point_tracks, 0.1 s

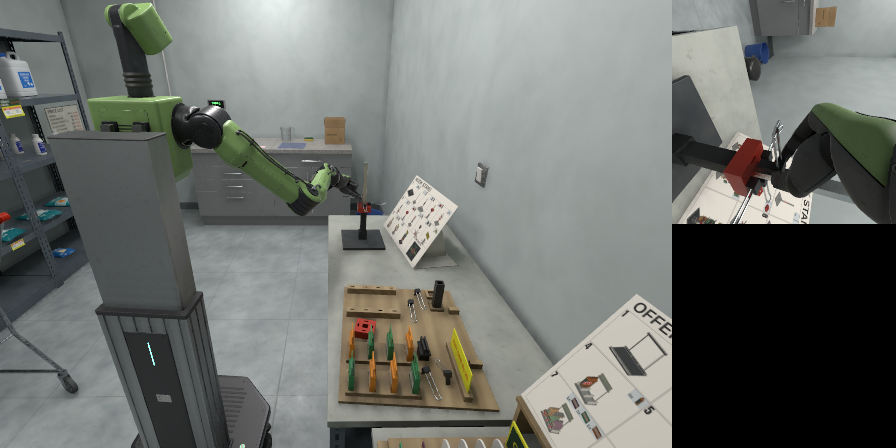R 100 -123 1488, 80 54 25, -2 -40 92, 5, tips 15 32 124, 16 60 125, 7 44 64, -10 42 56. Base. Camera 1579, 1 -91 -42
0: (335.9, 179.6, 1.458)
1: (357.9, 196.1, 1.477)
2: (357.4, 194.3, 1.500)
3: (0.015, 0.032, 0.124)
4: (0.016, 0.060, 0.125)
5: (0.007, 0.044, 0.064)
6: (-0.010, 0.042, 0.056)
base: (0.000, 0.000, 0.000)

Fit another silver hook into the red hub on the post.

0: (336.0, 179.8, 1.456)
1: (357.9, 196.1, 1.478)
2: (357.6, 194.6, 1.497)
3: (0.016, 0.045, 0.120)
4: (0.017, 0.047, 0.121)
5: (0.007, 0.044, 0.063)
